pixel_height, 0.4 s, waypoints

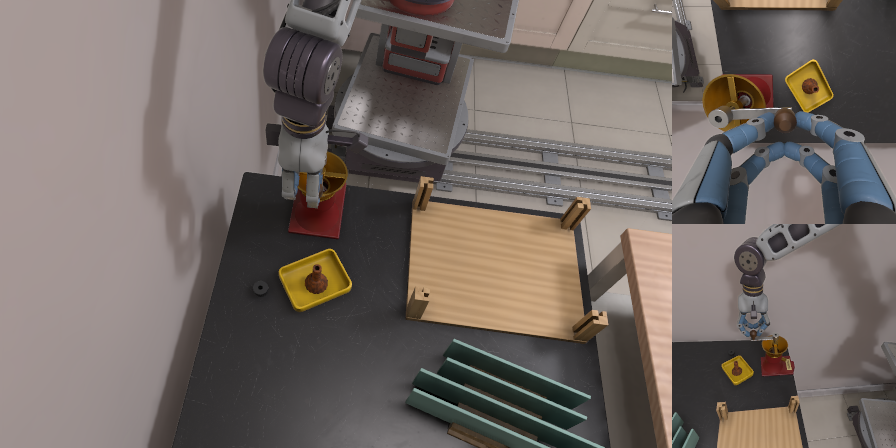R -10 724 514, 1 100 0, -9 0 -100, 18, tips 18 -15 146, 18 19 147, -18 5 142, -18 -5 142. Base. Camera 929, 5 85 52, 100 -6 0

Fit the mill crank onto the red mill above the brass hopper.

R303189195500500500485t500519491i500470486m500484492r500515492
